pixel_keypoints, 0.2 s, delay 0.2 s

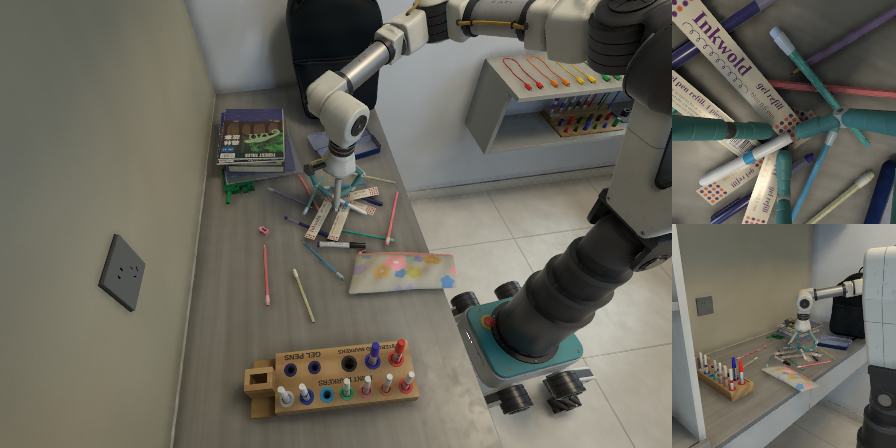R -8 -57 937, -10 56 83, 0 -83 56, 25, tips 0 -18 167, 16 9 167, -16 9 167. Base. Camera 697, -3 -61 -79

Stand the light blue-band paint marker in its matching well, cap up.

R501424500496475503496460496t500507500i495498500m505497500 B500500500
